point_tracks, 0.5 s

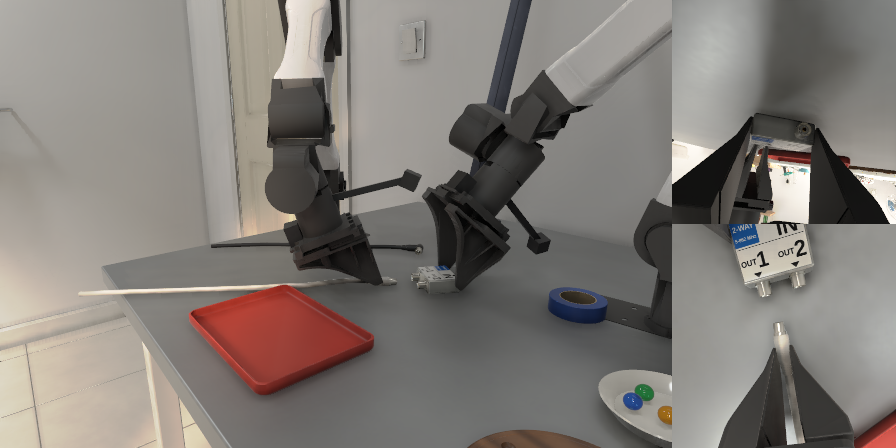R 55 72 633, 35 90 26, 7 25 -97, 11. L 166 71 636, -63 77 9, 18 26 -95, 54. Camera 1053, -2 -97 -26
0: (345.0, 195.8, 0.602)
1: (372.8, 270.3, 0.648)
2: (376.3, 278.3, 0.618)
10: (510.3, 207.4, 0.625)
11: (465.1, 283.3, 0.600)
12: (442.5, 264.1, 0.671)

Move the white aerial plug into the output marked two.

0: (348.6, 190.6, 0.603)
1: (381.6, 263.3, 0.648)
2: (385.0, 268.6, 0.627)
10: (510.3, 207.4, 0.625)
11: (463.4, 281.9, 0.605)
12: (443.8, 265.3, 0.666)
